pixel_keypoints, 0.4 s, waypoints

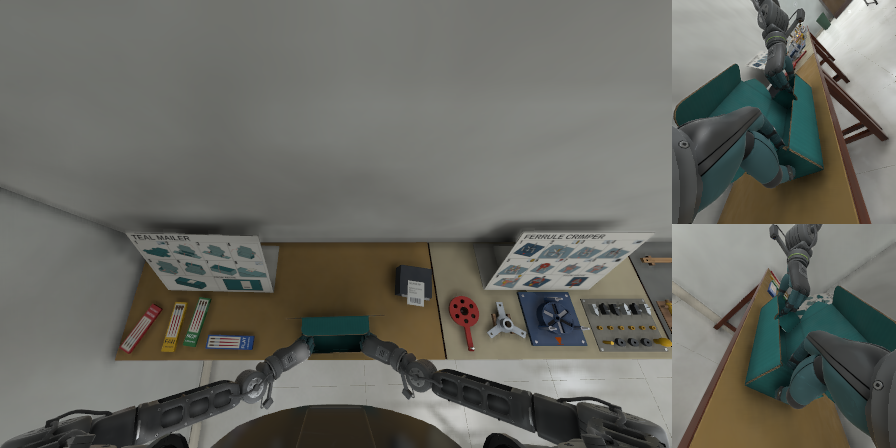R 111 409 807, -14 1 99, -95 -29 -13, 0, tips 12 33 124, 17 51 123, 6 46 60, -10 43 56. L -108 417 795, 13 0 99, -91 39 12, 12, tips 14 -29 124, 16 -62 124, 6 -50 70, -10 -42 58. Base. Head 0 69. Camera 1695, 0 -36 -93

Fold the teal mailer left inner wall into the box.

R539696519530668515528667517t505523491i503487493m500499503r500500500 L457704506465675504470672507t506467486i505527488m500501499r500500500 B500500500
